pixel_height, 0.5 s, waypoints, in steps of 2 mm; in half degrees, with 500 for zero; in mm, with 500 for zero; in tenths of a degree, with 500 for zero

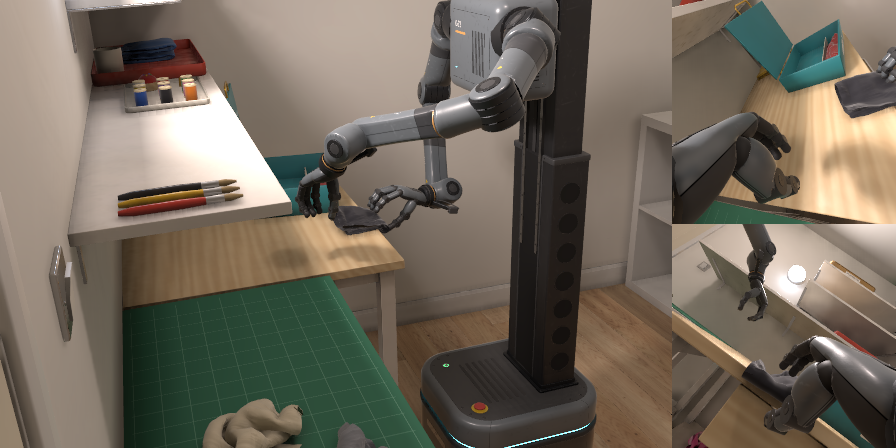R 90 791 1971, -75 57 -34, -52 -82 -24, 63, tips 16 7 124, 27 87 125, 6 87 125, -16 87 121. L -68 661 1702, 1 100 1, 70 0 -71, 35, tips 17 -21 124, 26 -72 125, 6 -72 125, -15 -73 121. Base. Camera 1581, -2 38 93, 100 6 0

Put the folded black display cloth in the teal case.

R371220393498500504501t500500500i500500500m500499500r500499500 L323211460500500500499t500500500i500500500m500500500r500500500 B500500500
